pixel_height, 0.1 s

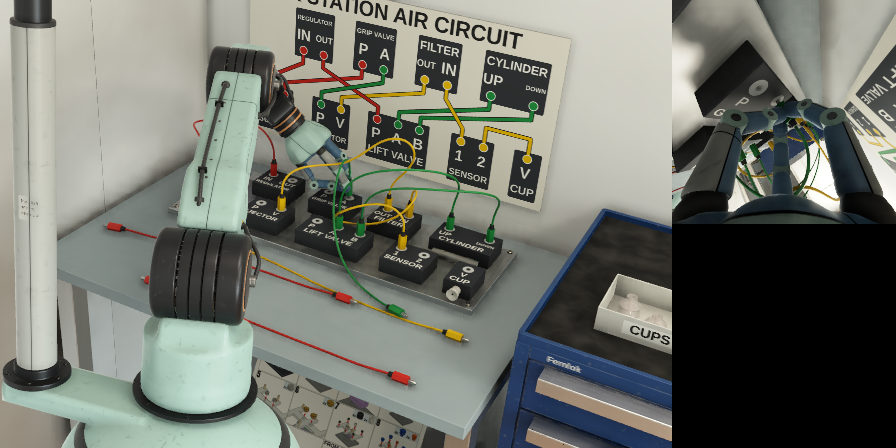R 65 866 1693, 69 71 -13, 72 -69 2, 2, tips 0 -5 141, 10 2 144, -11 1 144. Base. Camera 934, 3 49 87, 100 -6 0

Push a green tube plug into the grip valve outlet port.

R343188060500500500513t500512491i474489481m528490480 B500500500
